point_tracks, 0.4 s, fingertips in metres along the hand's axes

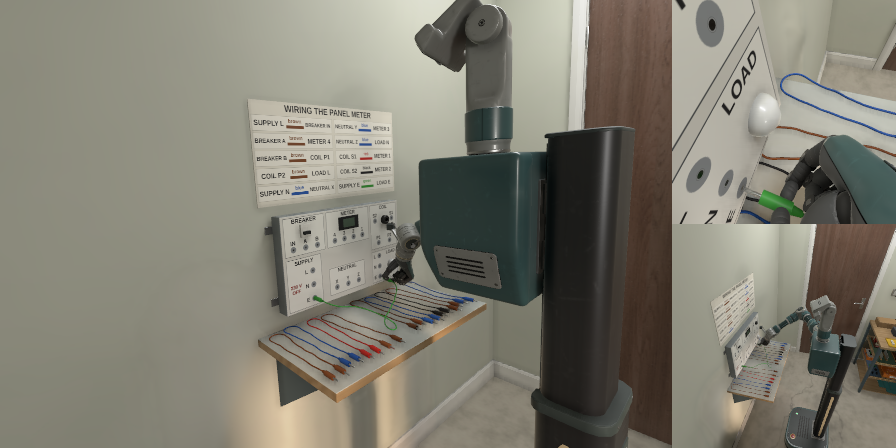R 186 212 1247, -59 75 28, 69 30 65, 1, tips 19 35 106, 19 56 108, 7 46 62, -11 43 55, -22 42 51. Base. Camera 474, -6 -99 -15
0: (407.9, 257.3, 1.214)
1: (384.6, 280.7, 1.240)
2: (388.0, 281.8, 1.254)
3 thumb: (0.019, 0.035, 0.106)
4 index: (0.019, 0.056, 0.108)
5 middle: (0.007, 0.046, 0.062)
6 ring: (-0.011, 0.043, 0.055)
7 little: (-0.022, 0.042, 0.051)
base: (0.000, 0.000, 0.000)

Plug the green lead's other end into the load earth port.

0: (406.8, 256.2, 1.219)
1: (383.6, 279.4, 1.247)
2: (386.9, 280.5, 1.260)
3 thumb: (0.020, 0.046, 0.099)
4 index: (0.020, 0.045, 0.102)
6 ring: (-0.011, 0.044, 0.055)
7 little: (-0.021, 0.042, 0.051)
